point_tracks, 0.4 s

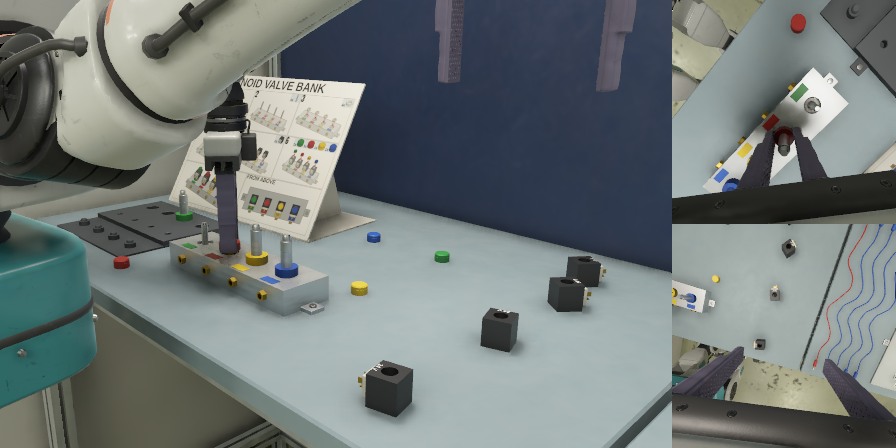R 159 -129 552, -1 96 28, 80 18 -58, 128. L -159 24 968, 0 96 28, -9 -28 95, 30. Base. Camera 339, 1 -96 -28
0: (535.5, -83.1, 0.518)
1: (444.5, 67.8, 0.595)
2: (613.1, 74.8, 0.509)
10: (224.7, 159.8, 0.934)
11: (229.3, 234.1, 0.992)
12: (227.2, 244.5, 0.944)
base: (0.000, 0.000, 0.000)

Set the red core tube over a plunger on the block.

0: (535.7, -83.1, 0.518)
1: (444.7, 67.7, 0.595)
2: (613.3, 74.7, 0.509)
10: (224.7, 160.4, 0.934)
11: (229.9, 237.8, 0.977)
12: (226.6, 241.9, 0.958)
